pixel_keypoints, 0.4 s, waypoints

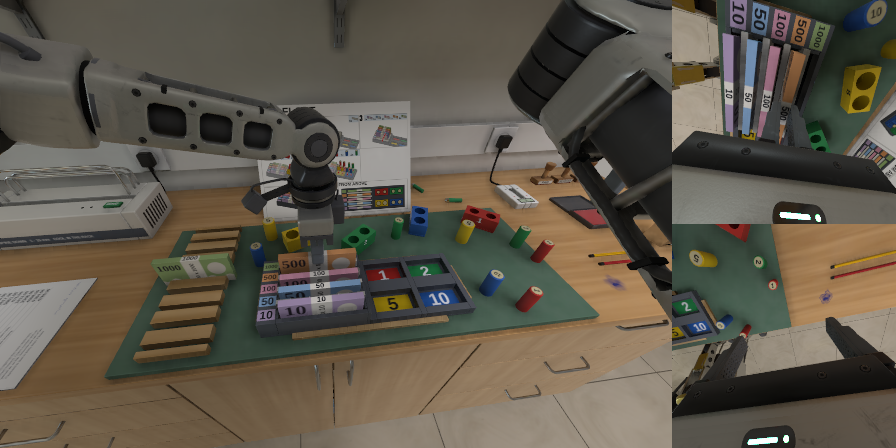R 477 -45 385, 0 76 65, 99 -9 10, 110. L -33 52 435, 0 76 65, -12 -64 76, 11. Base. Camera 436, 0 -76 -65

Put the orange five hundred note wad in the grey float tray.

R865338500 L478479543481544543482569528 B500500500
